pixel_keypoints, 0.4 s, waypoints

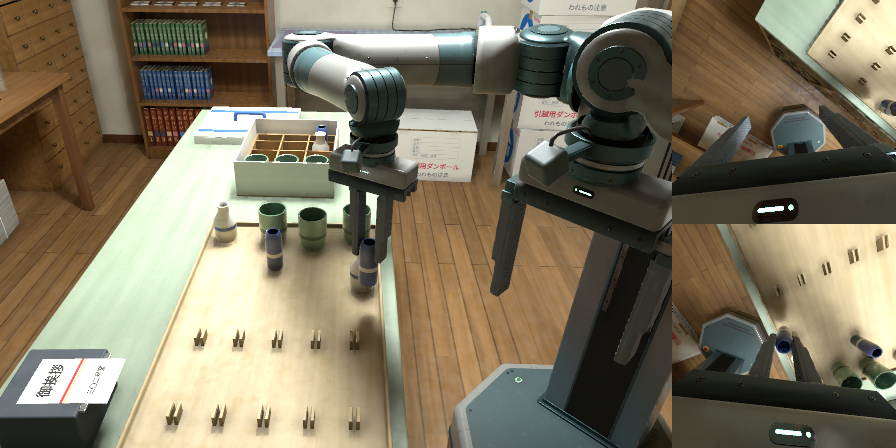R 55 42 885, 0 85 52, -84 -28 46, 30. L 232 92 563, 0 85 53, -68 -39 62, 128. Base. Camera 632, 0 -85 -53

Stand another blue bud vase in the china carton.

R535404487543510490520499486 L749483500659583500792687500 B500500500
